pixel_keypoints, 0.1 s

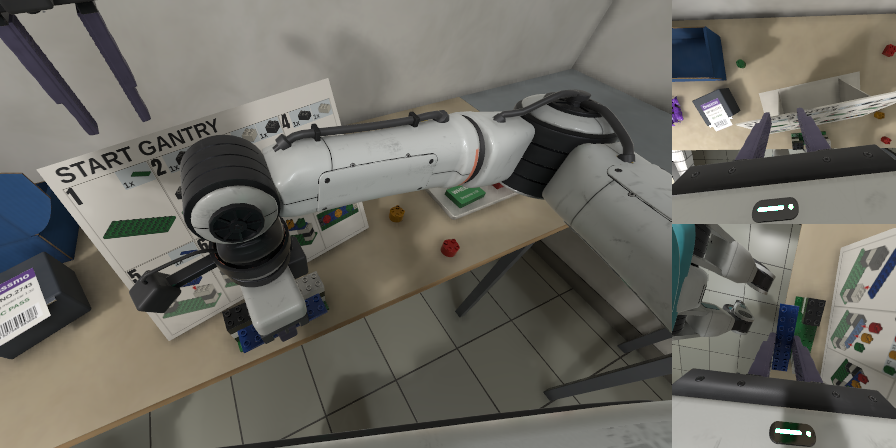R -77 137 407, 0 62 78, -46 -70 55, 31. L -275 -136 353, -4 56 83, 86 -40 32, 48. Base. Head -6 52. Camera 1292, 0 -62 -78

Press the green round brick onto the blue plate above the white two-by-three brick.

R430582500450657510442624490 L187167537294322533235350519
